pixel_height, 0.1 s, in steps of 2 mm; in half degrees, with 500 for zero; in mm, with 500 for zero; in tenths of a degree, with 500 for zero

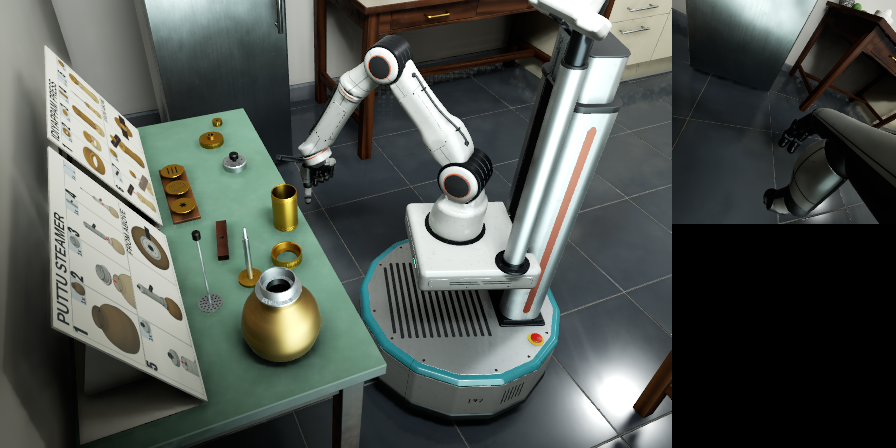R -79 1197 1550, -7 100 0, 10 1 99, 80, tips 21 16 177, 34 117 178, 9 117 178, -14 57 94, -30 55 85. Base. Camera 1598, 1 66 75, 100 -1 0

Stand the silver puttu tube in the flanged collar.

R309194188500500500500t500500500i500500500m500500500r500500500l500500500 B500500500
